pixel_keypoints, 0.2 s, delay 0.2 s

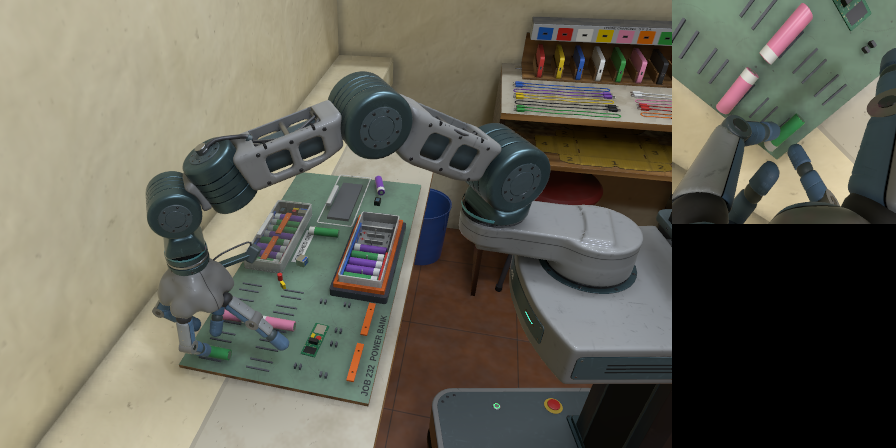R -206 185 838, 4 81 59, -25 58 -78, 21, tips 0 -20 158, 126 0 136, 0 20 157, -20 0 125. Base. Camera 686, -3 -81 -59

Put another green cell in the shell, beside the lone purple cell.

R359589502377658499368682504t500500500i500500500m500500500r500500500 B500500500
